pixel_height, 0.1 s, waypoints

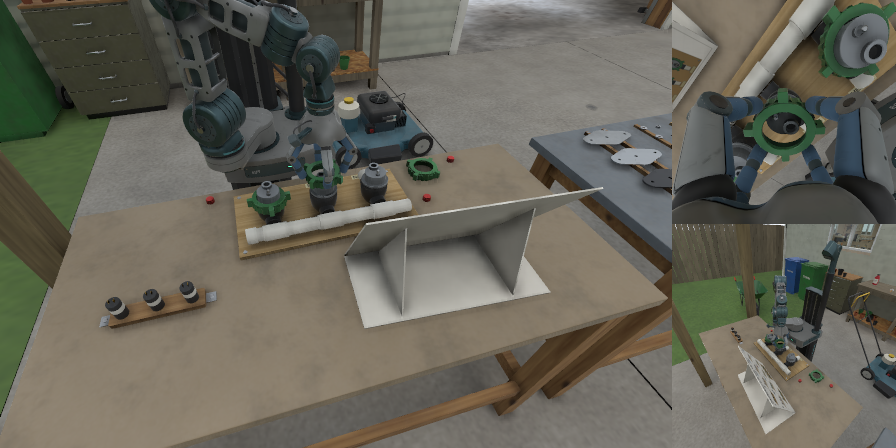R -36 510 680, 0 100 0, -22 0 97, 81, tips 0 -50 157, 50 0 157, 0 51 157, -50 0 157. Base. Camera 647, -1 72 70, 100 1 0

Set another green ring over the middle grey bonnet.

R322174120500485500485t500510498i483500496m500483496r517500497 B500500500
